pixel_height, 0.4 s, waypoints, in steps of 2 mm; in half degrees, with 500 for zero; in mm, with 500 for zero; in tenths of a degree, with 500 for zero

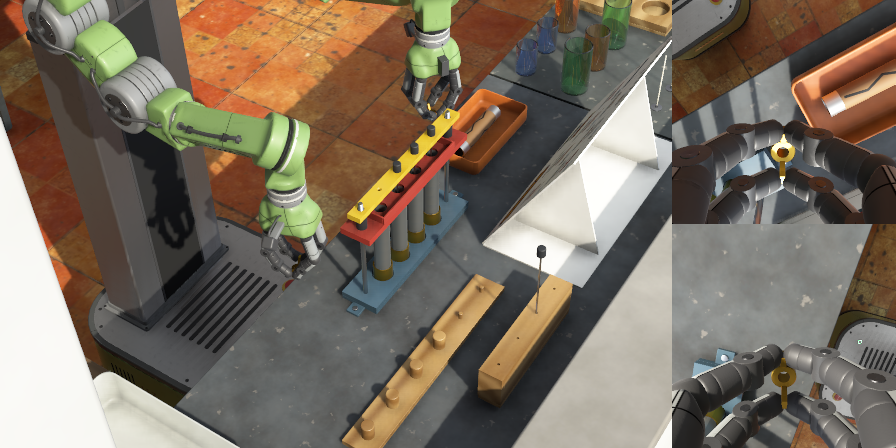R -139 1305 1213, 1 100 0, -95 1 31, 0, tips 18 -8 146, 18 8 146, -18 7 146, -18 -8 146. L 98 1289 1567, 0 100 0, 91 0 41, 0, tips 18 7 146, 18 -8 146, -18 -8 146, -18 7 146. Base. Camera 2147, -4 71 70, 100 6 0

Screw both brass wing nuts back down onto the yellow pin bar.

R291236456500472501501t500509496i500488494m500487494r500513494 L443074464500412500500t500491496i500512494m500514494r500487494 B500500500
